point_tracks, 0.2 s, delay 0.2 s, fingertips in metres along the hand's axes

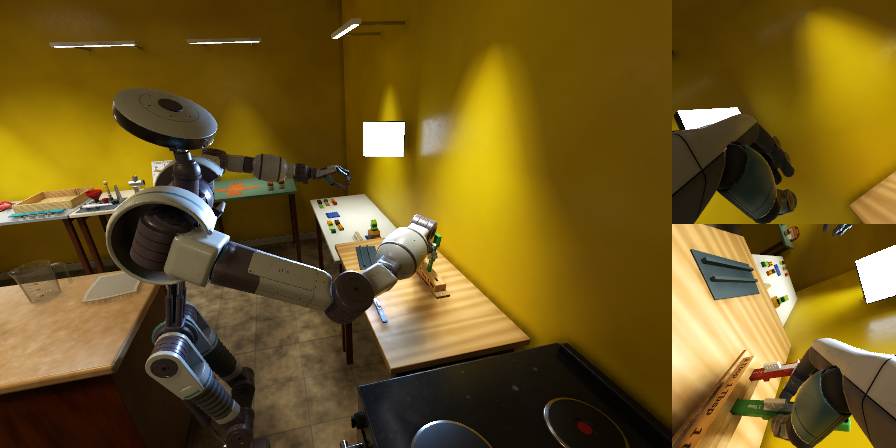R 409 122 1346, 61 65 46, -20 -43 88, 8, tips 21 38 153, 23 78 155, 9 55 84. L 50 -219 1737, 74 60 30, -67 69 28, 18, tips 21 -39 154, 33 -77 155, 9 -77 154. Base. Camera 818, -5 -91 -41
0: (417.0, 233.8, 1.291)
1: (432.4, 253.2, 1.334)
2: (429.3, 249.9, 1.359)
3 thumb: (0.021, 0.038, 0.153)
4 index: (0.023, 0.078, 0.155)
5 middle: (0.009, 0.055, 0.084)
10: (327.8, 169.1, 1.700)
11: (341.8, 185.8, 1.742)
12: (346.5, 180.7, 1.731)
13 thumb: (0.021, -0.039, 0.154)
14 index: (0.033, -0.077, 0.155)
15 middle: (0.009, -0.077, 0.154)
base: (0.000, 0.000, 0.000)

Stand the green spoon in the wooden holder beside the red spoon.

0: (410.5, 241.5, 1.300)
1: (428.5, 257.5, 1.344)
2: (426.3, 255.0, 1.361)
3 thumb: (0.022, 0.041, 0.152)
4 index: (0.024, 0.075, 0.154)
5 middle: (0.009, 0.055, 0.085)
10: (327.8, 168.9, 1.699)
11: (341.8, 185.6, 1.740)
12: (346.6, 180.5, 1.730)
